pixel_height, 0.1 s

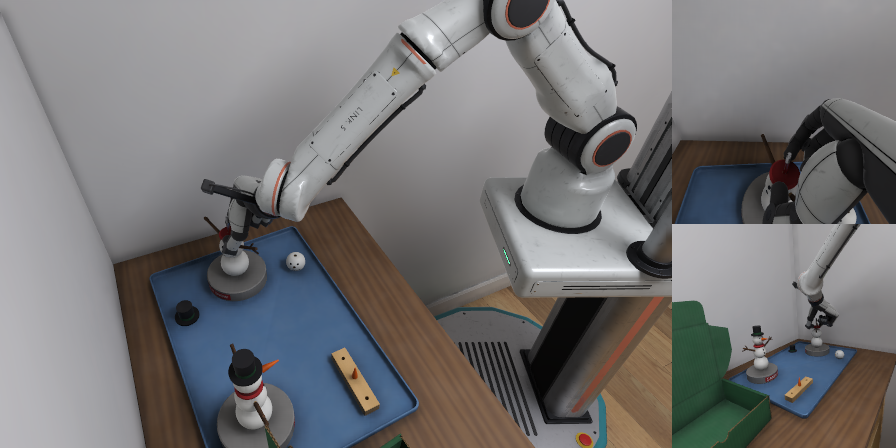R -214 674 708, -45 89 -2, -9 -2 100, 20, tips 24 36 155, 24 94 157, 9 62 93, -14 59 83, -31 58 75. Base. Camera 814, 1 67 74, 100 -1 0

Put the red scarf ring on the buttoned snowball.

R228237133500500500496t500502500i500499500m500500500r500500500l500500499 B500500500
